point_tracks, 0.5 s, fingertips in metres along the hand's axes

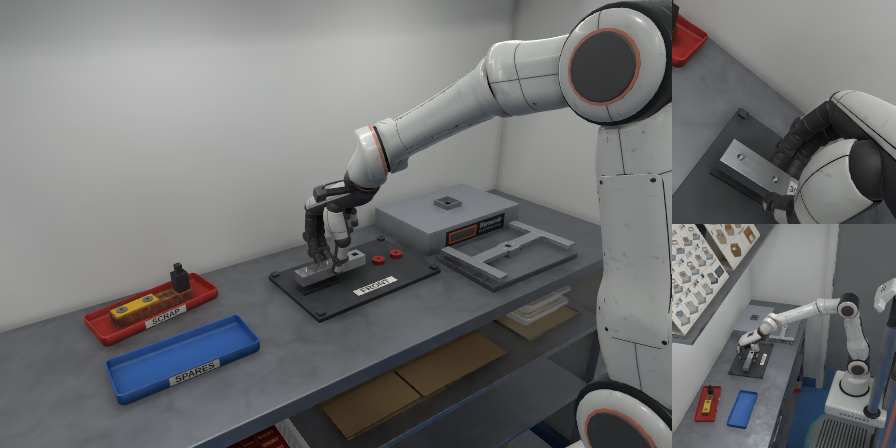R -11 75 1003, 3 91 41, -57 -32 76, 26, tips 22 43 176, 34 91 178, 9 90 178, -14 60 79, -31 59 72. Base. Camera 531, -3 -92 -40
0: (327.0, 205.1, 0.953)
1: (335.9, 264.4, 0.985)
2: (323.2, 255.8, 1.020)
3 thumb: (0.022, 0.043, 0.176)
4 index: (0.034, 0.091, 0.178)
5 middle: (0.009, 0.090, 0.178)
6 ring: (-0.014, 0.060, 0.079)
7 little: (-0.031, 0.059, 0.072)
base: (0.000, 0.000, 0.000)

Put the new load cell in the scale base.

0: (327.5, 210.1, 0.958)
1: (334.2, 267.5, 0.995)
2: (325.6, 261.5, 1.019)
3 thumb: (0.025, 0.072, 0.167)
4 index: (0.032, 0.075, 0.173)
5 middle: (0.008, 0.076, 0.172)
